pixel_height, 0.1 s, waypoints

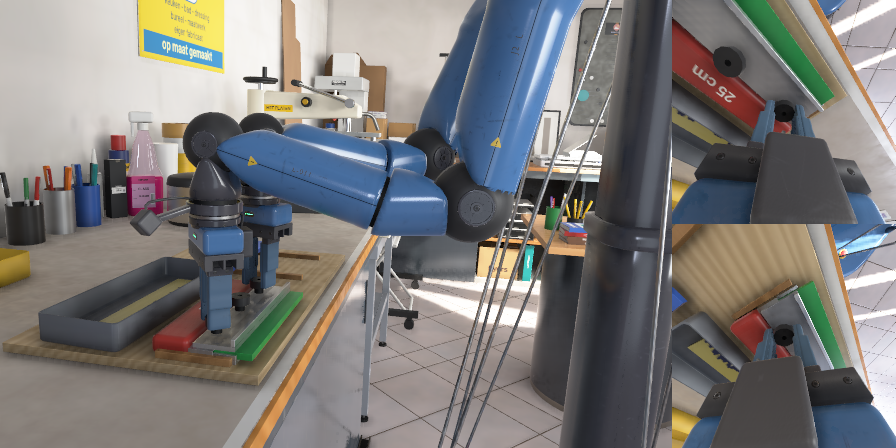R -114 262 842, 0 100 0, 87 0 -50, 27. L -148 263 675, 0 100 0, 44 0 -90, 27. Camera 323, 1 20 98, 100 -4 0

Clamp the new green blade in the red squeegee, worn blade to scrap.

R258276062500543501517 L215313061500542500517
